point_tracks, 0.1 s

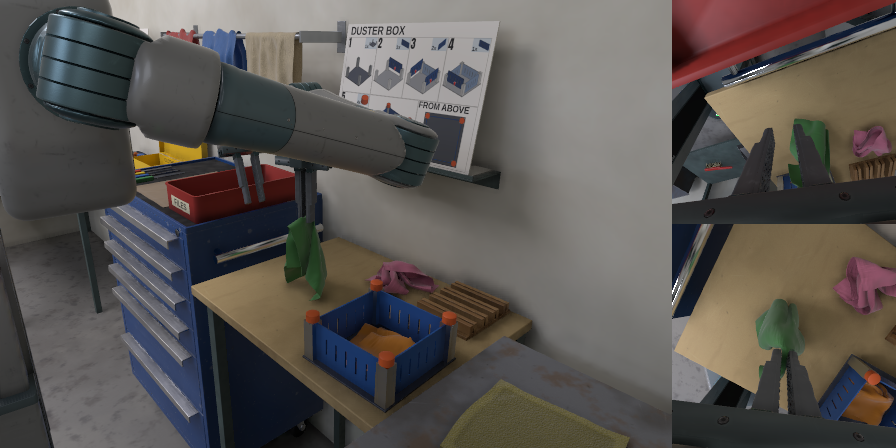R -67 -18 1116, 0 93 36, 90 15 -40, 9. L -210 -67 1262, 20 98 -2, 87 -17 47, 27. Base. Camera 1428, 1 -93 -36
0: (304.6, 163.7, 1.073)
1: (300.0, 214.3, 1.122)
2: (311.2, 216.1, 1.110)
10: (244.2, 151.7, 1.265)
11: (262.0, 195.8, 1.273)
12: (244.9, 198.4, 1.251)
base: (0.000, 0.000, 0.000)

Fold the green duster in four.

0: (304.6, 163.7, 1.073)
1: (300.6, 214.4, 1.121)
2: (310.4, 216.1, 1.111)
